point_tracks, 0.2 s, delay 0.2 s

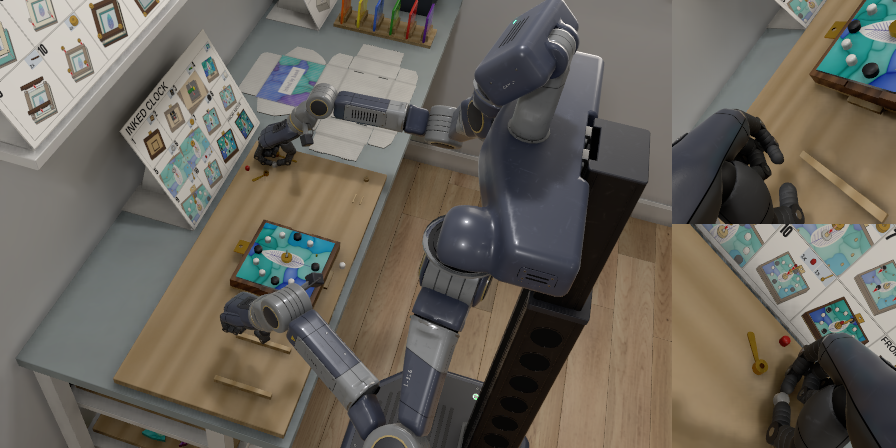R -159 -151 1895, -6 67 74, -100 -8 -1, 2, tips 18 33 106, 19 57 108, 7 43 72, -10 40 64, -21 39 58. L -169 213 1465, -6 67 74, 73 54 -43, 10, tips 17 -29 107, 18 -65 107, 7 -43 74, -10 -40 66, -22 -39 59. Base. Camera 1330, 6 -67 -74
0: (273.0, 128.4, 1.806)
1: (277.3, 164.5, 1.895)
2: (268.9, 163.9, 1.894)
3: (0.018, 0.033, 0.106)
4: (0.019, 0.057, 0.108)
5: (0.007, 0.043, 0.072)
6: (-0.010, 0.040, 0.064)
7: (-0.021, 0.039, 0.058)
10: (248.1, 294.0, 1.376)
11: (254.9, 334.8, 1.458)
12: (244.6, 325.7, 1.471)
13: (0.017, -0.029, 0.107)
14: (0.018, -0.065, 0.107)
15: (0.007, -0.043, 0.074)
16: (-0.010, -0.040, 0.066)
17: (-0.022, -0.039, 0.059)
base: (0.000, 0.000, 0.000)

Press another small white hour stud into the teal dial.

0: (273.0, 128.5, 1.806)
1: (277.0, 164.6, 1.895)
2: (269.2, 164.0, 1.895)
3: (0.019, 0.047, 0.100)
4: (0.021, 0.044, 0.101)
5: (0.007, 0.043, 0.068)
6: (-0.010, 0.040, 0.060)
7: (-0.020, 0.041, 0.055)
10: (248.1, 293.9, 1.376)
11: (255.0, 334.7, 1.459)
12: (244.5, 325.6, 1.472)
13: (0.017, -0.028, 0.106)
14: (0.017, -0.065, 0.107)
